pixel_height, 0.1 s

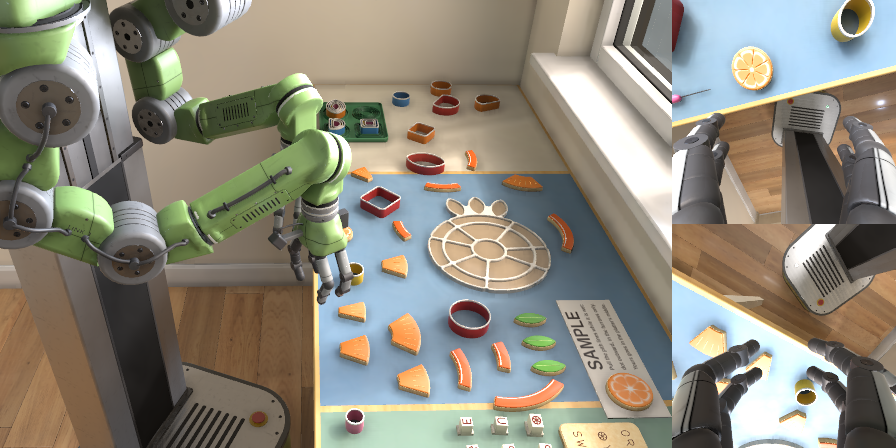R -15 757 851, 0 100 0, -55 0 84, 53, tips 18 -34 146, 18 35 146, -18 35 146, -18 -35 147. L -62 757 1042, 0 100 0, -24 0 -97, 126, tips 18 74 147, 18 -74 147, -18 -74 147, -18 74 147. Base. Camera 825, 1 60 80, 100 -2 0

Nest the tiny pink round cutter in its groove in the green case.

R319281068500500500501t500500500i500500500m500499500r500500500 L298216068500500500500 B495490484
